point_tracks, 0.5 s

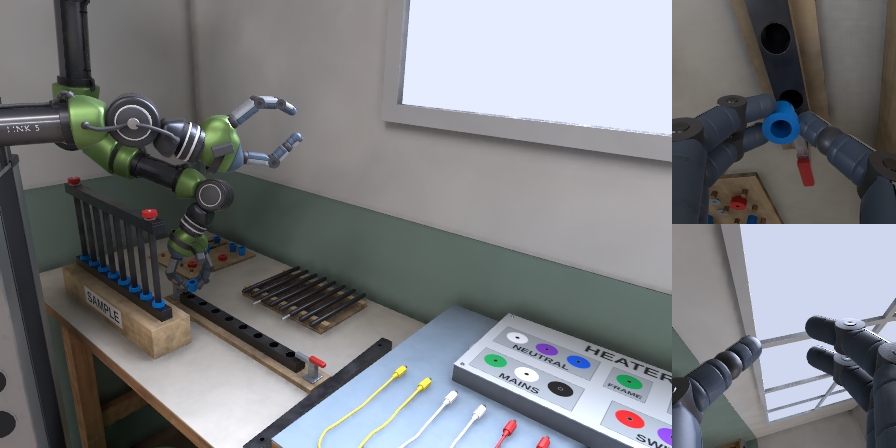R -77 -162 795, 92 -32 24, -21 -89 -41, 30, tips 0 -24 146, 12 23 147, -12 23 147. L -350 142 1183, -7 87 49, -86 20 -47, 14, tips 0 17 145, 12 -14 146, -12 -16 146. Base. Camera 619, 3 -94 -34
0: (216.4, 144.6, 0.766)
1: (291.6, 138.4, 0.805)
2: (284.1, 108.7, 0.785)
3: (0.000, -0.024, 0.146)
4: (0.012, 0.023, 0.147)
5: (-0.012, 0.023, 0.147)
10: (186.7, 239.7, 1.124)
11: (183.7, 283.4, 1.175)
12: (197.8, 279.8, 1.191)
13: (0.000, 0.017, 0.145)
14: (0.012, -0.014, 0.146)
15: (-0.012, -0.016, 0.146)
base: (0.000, 0.000, 0.000)

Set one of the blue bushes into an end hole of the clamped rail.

0: (216.4, 144.6, 0.766)
1: (291.7, 138.4, 0.806)
2: (284.2, 108.7, 0.785)
10: (184.5, 246.0, 1.123)
11: (184.6, 287.8, 1.181)
12: (192.9, 285.6, 1.190)
13: (0.000, -0.001, 0.138)
14: (0.012, 0.000, 0.140)
15: (-0.012, 0.001, 0.138)
